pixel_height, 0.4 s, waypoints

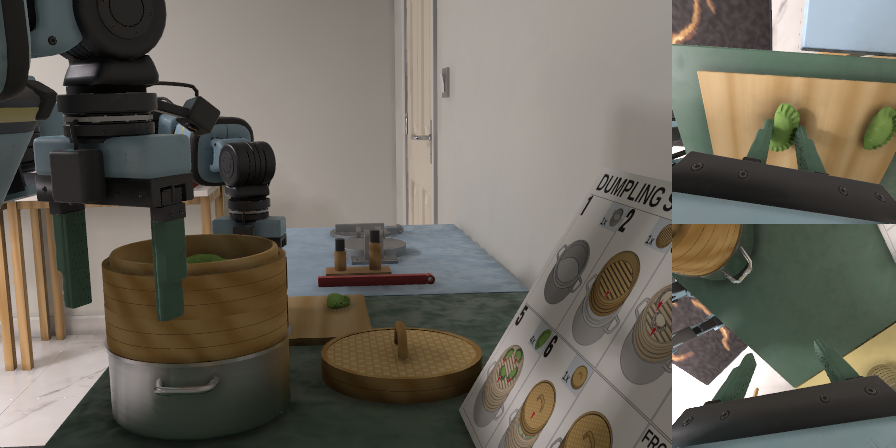R -165 139 556, 0 100 1, 89 0 -46, 81. L -144 296 1200, 0 100 0, 99 0 -15, 30. Base. Camera 335, 0 15 99, 100 2 0

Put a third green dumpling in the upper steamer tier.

R121295196500500500500 L238227160497546496499
